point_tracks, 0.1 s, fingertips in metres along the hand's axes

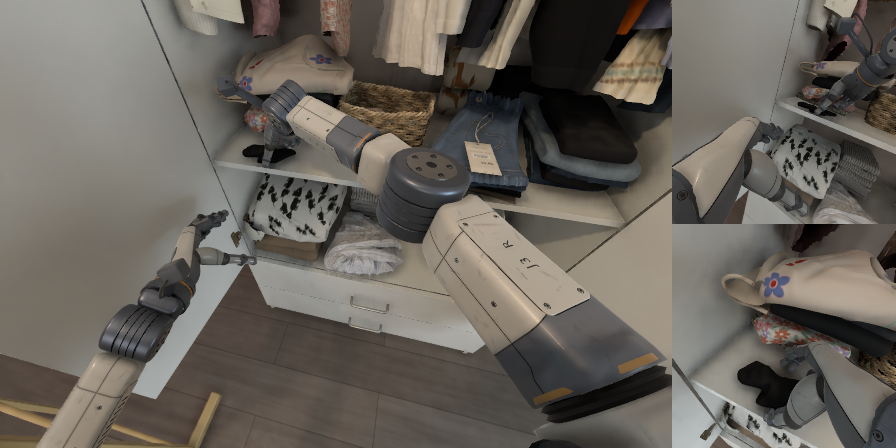R -150 -174 626, -40 50 77, 16 -79 60, 67, tips 17 5 124, 24 88 125, 6 88 125, -10 40 66, -21 39 60. L -198 27 523, 57 -13 81, 60 75 -29, 96, tips 15 12 123, 21 -106 124, 4 -106 125, -13 -107 122, -28 -104 102. Camera 1231, 0 -65 -76
0: (284.1, 107.0, 0.533)
1: (265.6, 161.6, 0.599)
2: (276.8, 138.6, 0.652)
3 thumb: (0.017, 0.005, 0.124)
4 index: (0.024, 0.088, 0.125)
5 middle: (0.006, 0.088, 0.125)
6 ring: (-0.010, 0.040, 0.066)
7 little: (-0.021, 0.039, 0.060)
10: (169.4, 249.5, 0.425)
11: (249.4, 259.6, 0.506)
12: (220.9, 214.9, 0.540)
13 thumb: (0.015, 0.012, 0.123)
14 index: (0.021, -0.106, 0.124)
15 middle: (0.004, -0.106, 0.125)
16 ring: (-0.013, -0.107, 0.122)
17 little: (-0.028, -0.104, 0.102)

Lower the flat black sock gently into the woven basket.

0: (283.8, 109.2, 0.537)
1: (266.4, 161.8, 0.606)
2: (276.3, 141.4, 0.652)
3 thumb: (0.015, 0.010, 0.124)
4 index: (0.024, 0.082, 0.125)
5 middle: (0.006, 0.083, 0.125)
6 ring: (-0.010, 0.040, 0.065)
7 little: (-0.022, 0.039, 0.059)
10: (169.5, 249.4, 0.425)
11: (249.4, 259.5, 0.506)
12: (220.9, 214.9, 0.540)
